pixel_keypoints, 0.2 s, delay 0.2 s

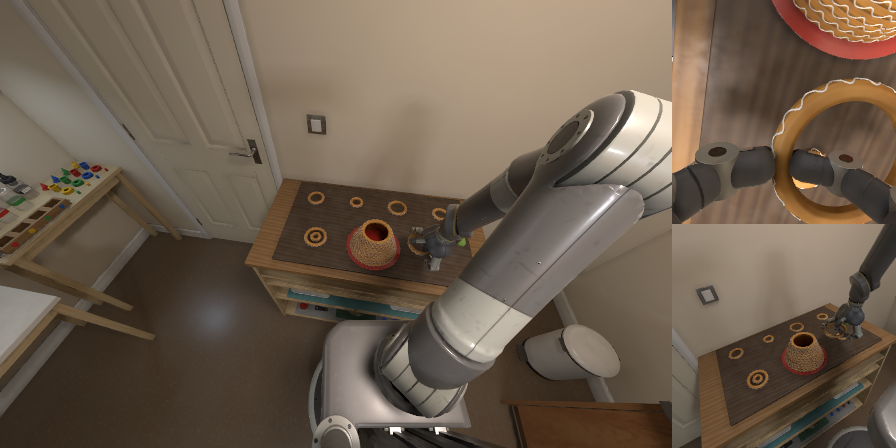R 345 115 866, 0 45 89, -1 -89 45, 7, tips 0 -18 157, 30 101 173, 0 13 159, -30 102 173. Base. Camera 872, 0 -61 -79

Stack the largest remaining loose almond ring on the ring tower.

R588505448577529458576523452t500506498i500494503m500492496r500493503 B500500500
